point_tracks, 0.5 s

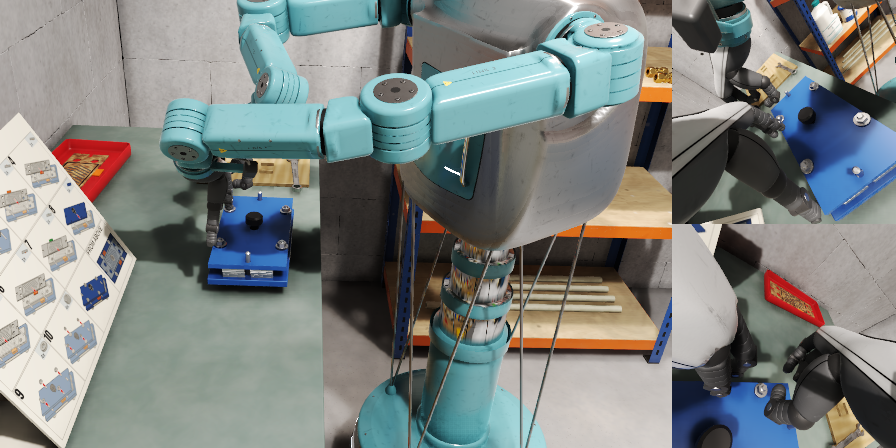R -189 -67 1198, -5 87 49, -82 -31 49, 10, tips 18 29 107, 18 65 108, 6 43 74. L -192 -6 1089, -5 87 49, -2 49 -87, 96, tips 15 12 123, 24 -106 124, 7 -106 125. Base. Camera 635, 5 -87 -49
0: (226.8, 121.8, 1.140)
1: (235.3, 187.8, 1.191)
2: (222.8, 182.9, 1.206)
3: (0.018, 0.029, 0.107)
4: (0.018, 0.065, 0.108)
5: (0.006, 0.043, 0.074)
10: (213.9, 151.2, 1.030)
11: (210.4, 237.6, 1.038)
12: (222.7, 202.7, 1.139)
13: (0.015, 0.012, 0.123)
14: (0.024, -0.106, 0.124)
15: (0.007, -0.106, 0.125)
base: (0.000, 0.000, 0.000)

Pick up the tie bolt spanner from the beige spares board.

0: (234.3, 113.9, 1.168)
1: (245.3, 177.7, 1.223)
2: (227.3, 175.2, 1.229)
3: (0.017, 0.026, 0.107)
4: (0.017, 0.068, 0.108)
10: (228.2, 139.3, 1.060)
11: (244.2, 216.4, 1.090)
12: (224.8, 195.7, 1.152)
13: (0.015, -0.010, 0.124)
14: (0.024, -0.085, 0.126)
15: (0.007, -0.083, 0.125)
